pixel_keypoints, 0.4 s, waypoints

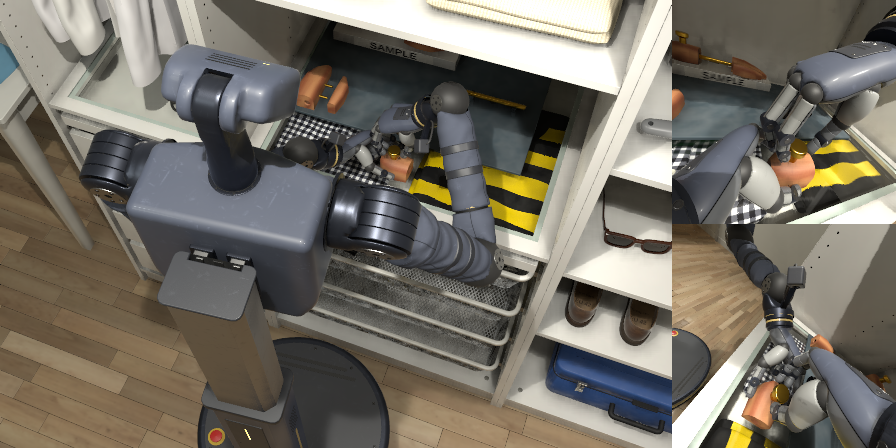R 123 -157 1698, 5 50 86, -92 -32 23, 29, tips 15 25 124, 24 68 125, 7 69 125, -10 41 64, -22 39 59. L 127 -131 1744, 80 52 30, -37 82 -45, 46, tips 16 -16 124, 24 -77 125, 7 -78 126, -10 -43 56, -22 -42 51. Base. Camera 2424, -4 -50 -86

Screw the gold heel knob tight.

R558337500566385505548393496t500502500i500495500m500496500r500499502l500500500 L513366503552425504560398501t502463489i497520495m499520493r500501500l501501501 B500500500
